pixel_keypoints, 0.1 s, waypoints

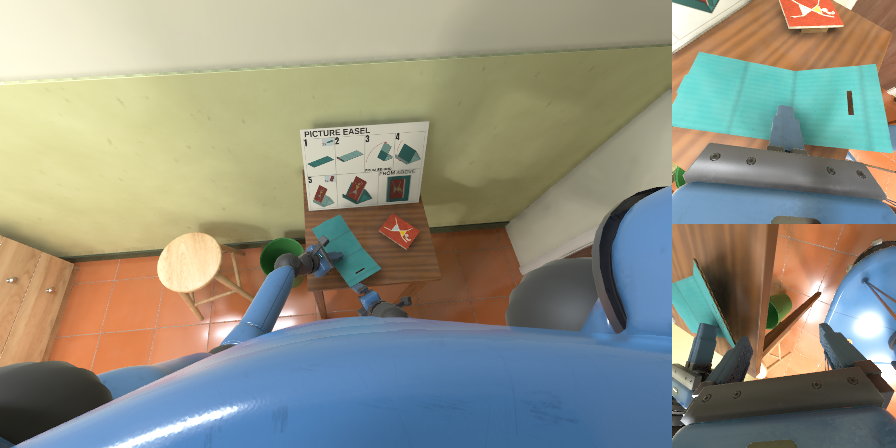R 87 246 910, -24 3 97, 45 89 9, 94. L 8 111 973, 64 -4 76, 51 77 -39, 0. Base. Camera 1701, 0 -45 -89

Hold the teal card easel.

R540637539519599534534643534 L481569486506565491503558491 B500500500
